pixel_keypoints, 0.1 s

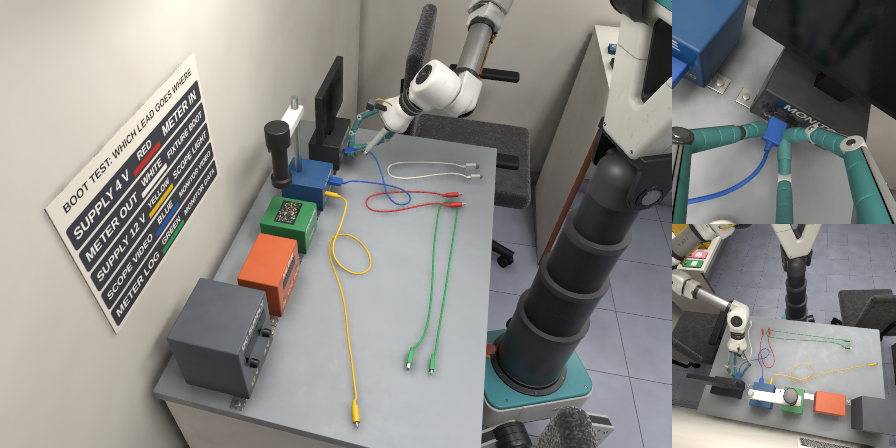R 47 -195 1290, -57 36 74, 30 -75 59, 9, tips 0 -26 198, 5 1 200, -1 1 198. Base. Camera 1635, 0 -70 -71

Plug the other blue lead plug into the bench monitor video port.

R545350501511401487520368514t500541483i446471459m549471462 B500500500
